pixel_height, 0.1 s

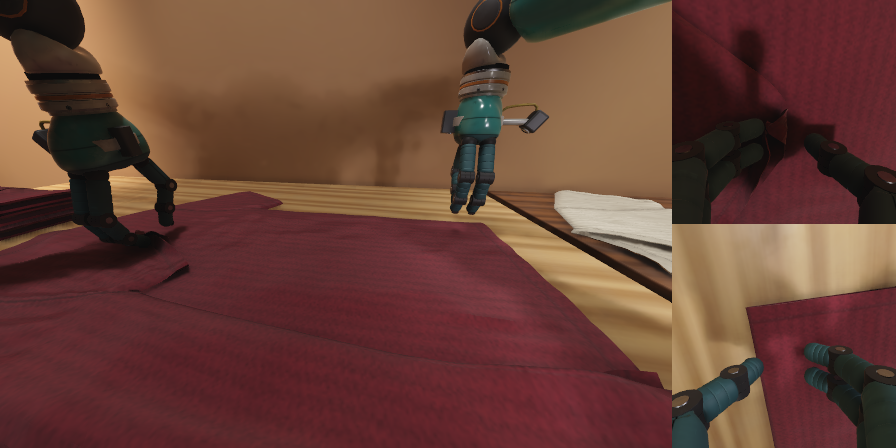R 203 101 353, -2 100 -7, -26 -8 -96, 34, tips 0 -26 145, 12 25 146, -12 25 147. L -267 123 296, 3 98 18, 19 -18 97, 34, tips 0 26 146, 12 -25 147, -12 -25 147. Base. Head 15 22. Camera 151, 0 37 93, 100 0 0

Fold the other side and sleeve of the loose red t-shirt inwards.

R460199051t500499500i500501500m500500500 L162221028501500499500t500500500i500500500m500500500 B500500500
